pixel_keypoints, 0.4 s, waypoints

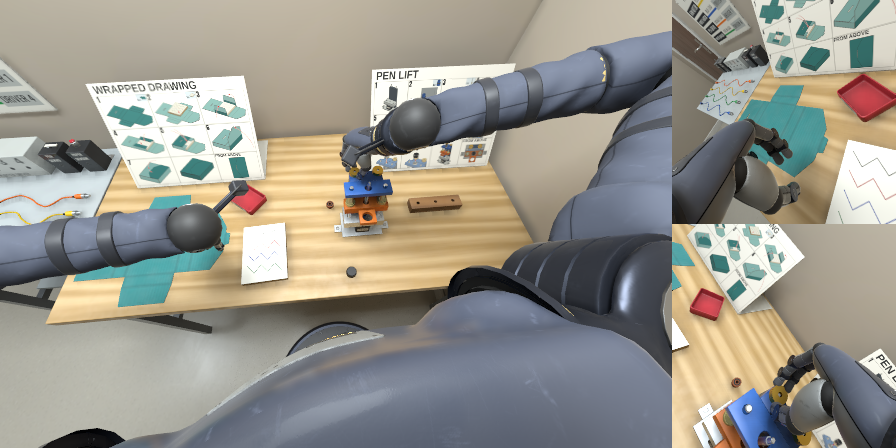R 45 -128 569, -2 47 88, -54 -75 38, 17, tips 14 29 124, 24 62 125, 6 62 125, -10 40 61, -21 40 55. L -290 42 563, 0 49 87, 85 46 -26, 30, tips 15 -24 124, 24 -70 125, 6 -69 125, -10 -40 67, -21 -39 60. Base. Head -21 61. Camera 643, 0 -49 -87

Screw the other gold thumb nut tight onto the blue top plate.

R521356501516423505518413497t503521493i498490497m499490496r500501496l500501497 L348486501385534499368517503t501501500i500500500m499500500r500500500l500500500 E500500
